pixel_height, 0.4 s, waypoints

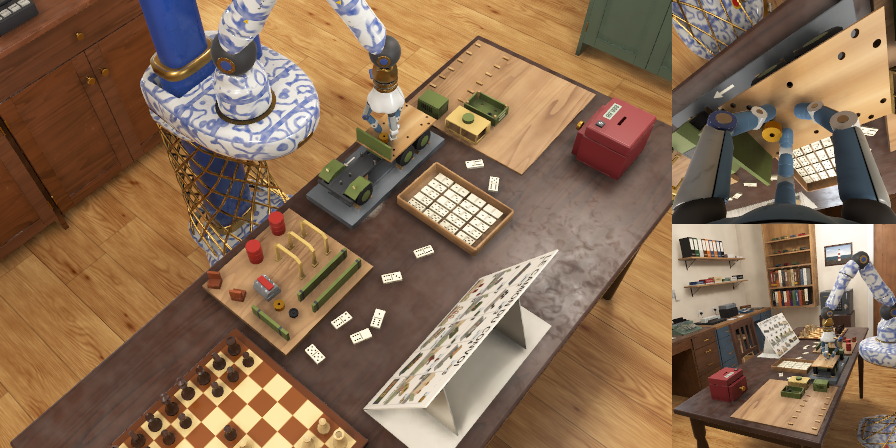R 48 1288 1255, 1 100 0, 98 -1 -21, 28, tips 0 -19 145, 19 11 146, -19 15 147. Base. Camera 1398, -5 80 60, 100 6 0

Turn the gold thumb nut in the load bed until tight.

R382136110500500501501t500497501i501500500m499494499 B500500500
